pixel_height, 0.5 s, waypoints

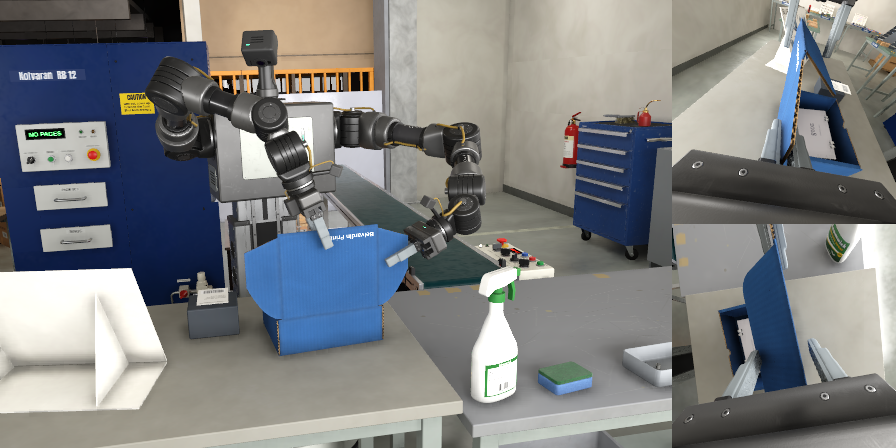R -40 331 1262, 33 94 11, 29 1 -96, 65. L 109 392 1290, -87 42 -26, -29 -1 96, 9. Base. Camera 626, -1 23 97, 100 3 0

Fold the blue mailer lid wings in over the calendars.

R305212357497515493499 L397258234501501500521 B500500500
